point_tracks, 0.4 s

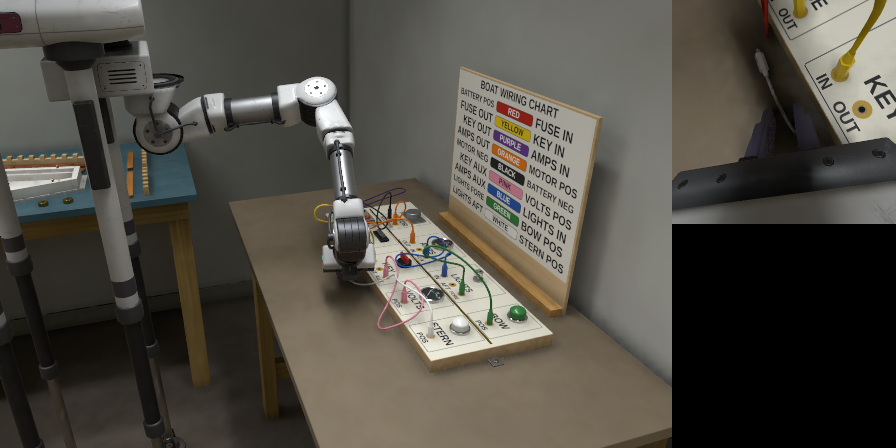R 25 114 1342, -2 41 91, 100 -3 3, 23. Base. Camera 700, -1 -90 -43
0: (348.0, 253.4, 1.232)
1: (336.7, 272.4, 1.341)
2: (355.2, 271.8, 1.342)
base: (0.000, 0.000, 0.000)

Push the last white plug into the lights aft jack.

0: (347.9, 253.4, 1.233)
1: (341.6, 272.6, 1.342)
2: (350.2, 272.3, 1.342)
